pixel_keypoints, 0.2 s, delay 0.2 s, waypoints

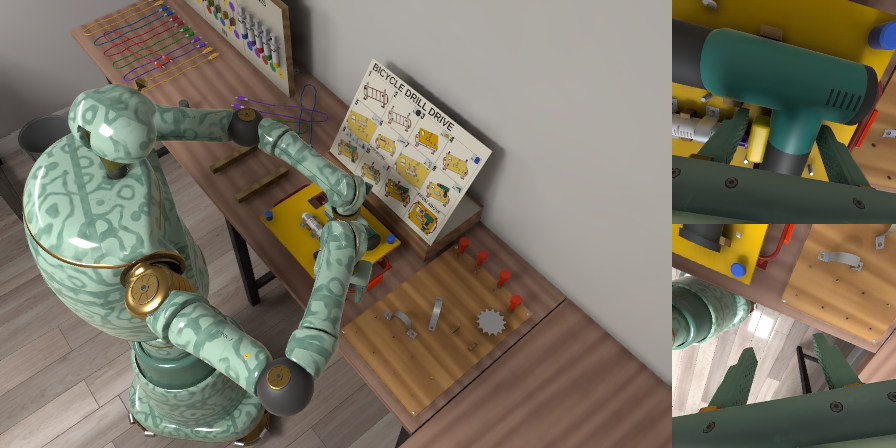R 14 149 1257, 0 56 83, 97 21 -14, 60. L 25 41 1481, 1 55 83, 64 64 -43, 72. Base. Camera 1349, 0 -56 -83

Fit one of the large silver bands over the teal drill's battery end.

R511559510493594509527607509 L509476488520534489498498489 B500500500
